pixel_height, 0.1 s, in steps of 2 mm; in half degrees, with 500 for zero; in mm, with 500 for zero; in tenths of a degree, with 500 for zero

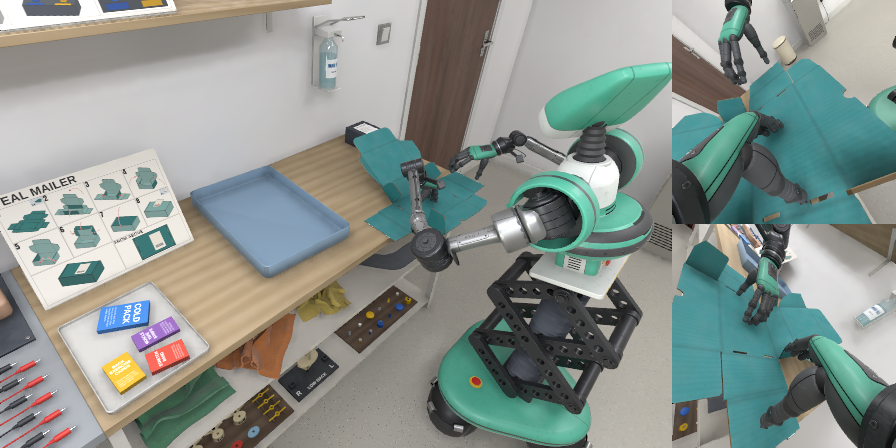R 542 798 1400, -34 94 10, -94 -32 -14, 96, tips 16 -12 123, 21 106 124, 4 106 125, -13 107 122, -28 104 102. L 369 848 1241, 2 100 2, -69 3 -72, 96, tips 15 12 123, 21 -106 124, 4 -107 125, -13 -107 122, -28 -104 102. Base. Camera 1643, 3 61 79, 100 -5 0

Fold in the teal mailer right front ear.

R475173423487492522500i501500500m500500500r500500500l500500500 L424208391497499500500t501496501i500500500m498500501r500500500l500500500 B500500500
